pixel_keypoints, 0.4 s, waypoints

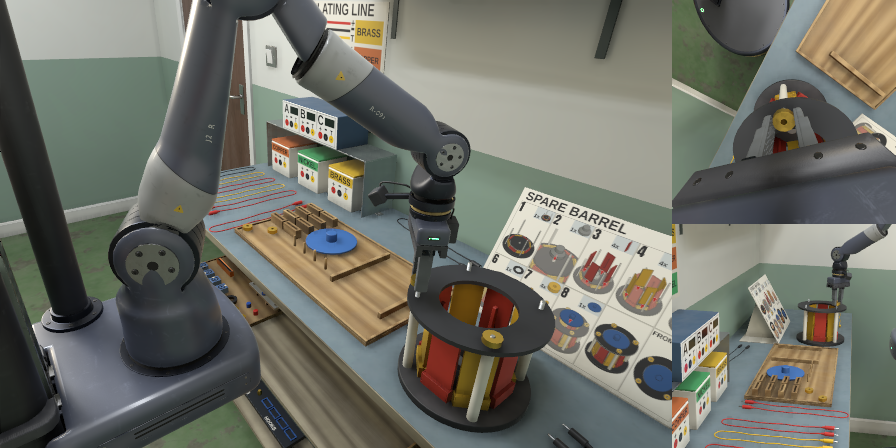R 142 91 713, -4 89 45, 5 -45 89, 29. Base. Camera 605, 4 -89 -45

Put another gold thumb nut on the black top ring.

R591490505582589523580580487 B500500500
